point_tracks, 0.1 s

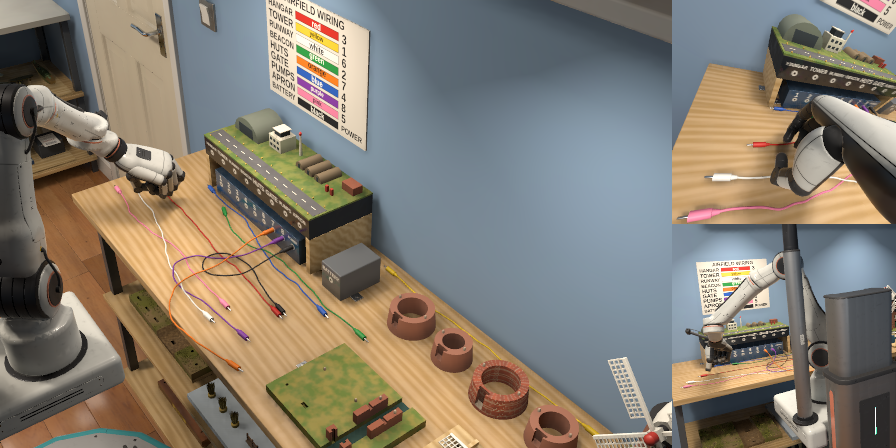R -483 -90 2065, -4 63 78, 99 -7 10, 11, tips 25 44 155, 25 90 157, 9 62 105, -14 57 94, -30 55 85. Base. Camera 1181, 0 -81 -59
0: (151.3, 159.5, 1.972)
1: (152.2, 190.5, 2.064)
2: (163.7, 189.7, 2.067)
3: (0.025, 0.044, 0.155)
4: (0.025, 0.090, 0.157)
5: (0.009, 0.062, 0.105)
6: (-0.014, 0.057, 0.094)
7: (-0.030, 0.055, 0.085)
base: (0.000, 0.000, 0.000)

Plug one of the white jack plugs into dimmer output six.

0: (141.7, 154.1, 1.999)
1: (139.7, 185.1, 2.088)
2: (150.9, 183.8, 2.095)
3: (0.024, 0.043, 0.155)
4: (0.025, 0.090, 0.156)
6: (-0.014, 0.057, 0.093)
